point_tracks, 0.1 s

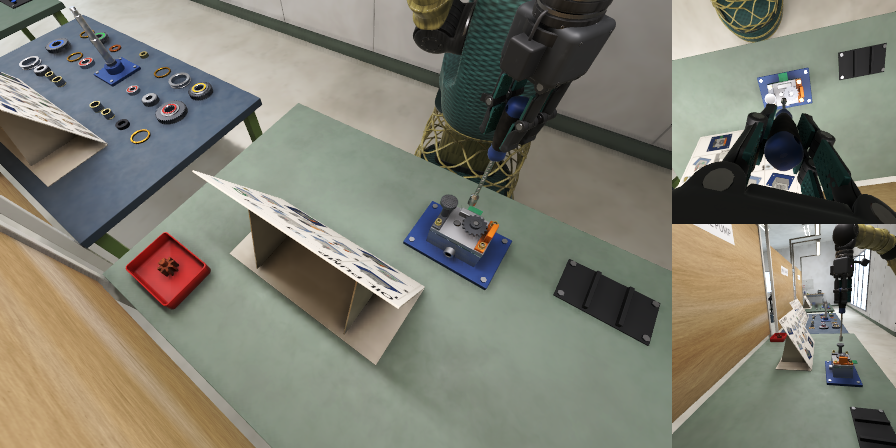R 244 -137 444, 8 52 85, 43 75 -50, 30. Base. Camera 674, -8 -52 -85
0: (552.8, 37.3, 0.342)
1: (497.0, 114.3, 0.457)
2: (522.4, 135.8, 0.432)
base: (0.000, 0.000, 0.000)

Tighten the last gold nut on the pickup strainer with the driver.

0: (528.4, 39.4, 0.347)
1: (484.5, 122.5, 0.453)
2: (497.8, 128.5, 0.445)
